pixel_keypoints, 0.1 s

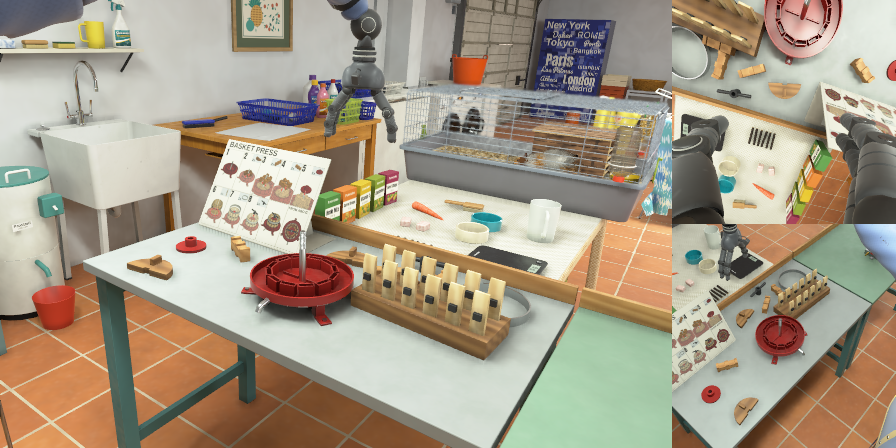R 64 -243 1384, -4 94 34, -93 -16 32, 148, tips 0 -86 177, 15 84 179, -15 85 179. Base. Camera 1415, 4 -94 -34

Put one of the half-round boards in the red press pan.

R525320511549392513496383509t500510500i500490500m500489500 B500500500
